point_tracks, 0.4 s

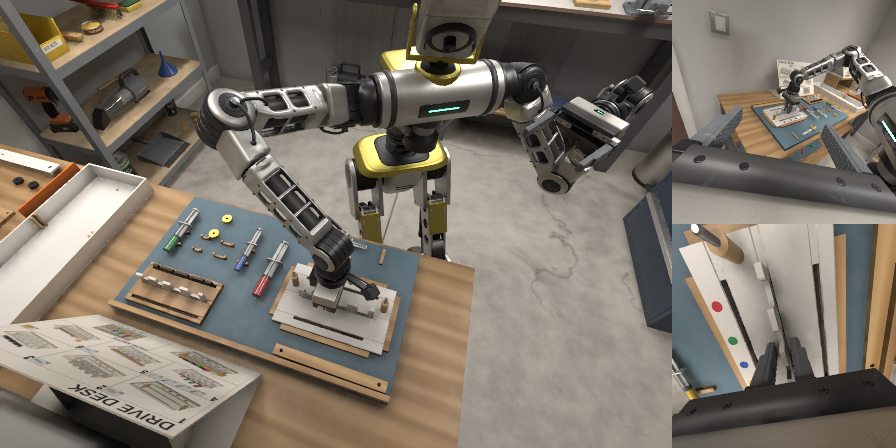R -6 173 777, 0 62 79, -31 75 -58, 20. L 426 -150 679, -84 52 -18, -53 -67 52, 110. Base. Camera 771, -1 -62 -79
0: (331.5, 273.9, 0.683)
1: (334.9, 293.0, 0.789)
2: (329.2, 308.9, 0.765)
10: (597.0, 117.4, 0.700)
11: (526.5, 128.5, 0.713)
12: (583.9, 165.5, 0.644)
base: (0.000, 0.000, 0.000)

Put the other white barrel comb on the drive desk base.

0: (331.4, 269.1, 0.668)
1: (334.9, 289.3, 0.775)
2: (329.1, 305.4, 0.751)
10: (596.9, 117.3, 0.700)
11: (526.5, 128.5, 0.713)
12: (583.9, 165.5, 0.645)
